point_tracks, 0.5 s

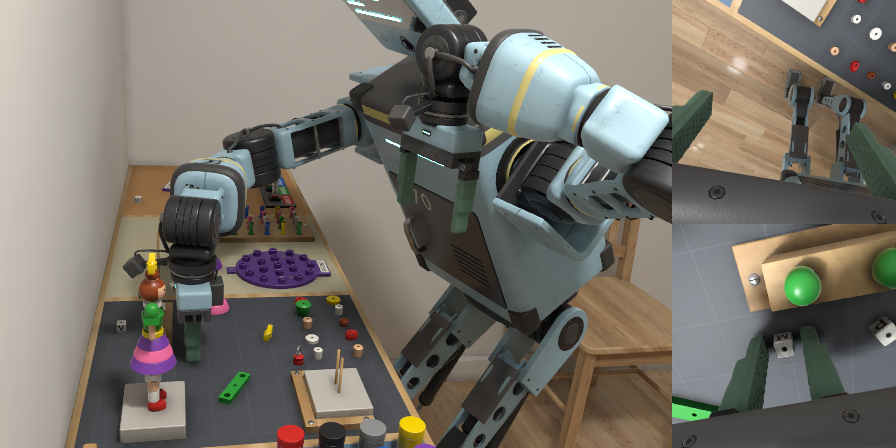R -221 189 1045, -8 93 35, -25 -36 90, 28. L 129 -21 928, -8 93 35, -50 -34 80, 110. Base. Camera 576, 8 -93 -35
0: (191.4, 275.6, 1.002)
1: (192.1, 354.6, 1.023)
2: (190.2, 338.2, 1.066)
10: (441.7, 120.6, 0.886)
11: (402.3, 192.7, 0.980)
12: (460.7, 223.7, 0.876)
base: (0.000, 0.000, 0.000)

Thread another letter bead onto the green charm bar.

0: (191.5, 275.6, 1.002)
1: (191.7, 350.9, 1.033)
2: (190.6, 341.7, 1.057)
10: (441.8, 120.7, 0.886)
11: (402.3, 192.7, 0.979)
12: (460.7, 223.7, 0.876)
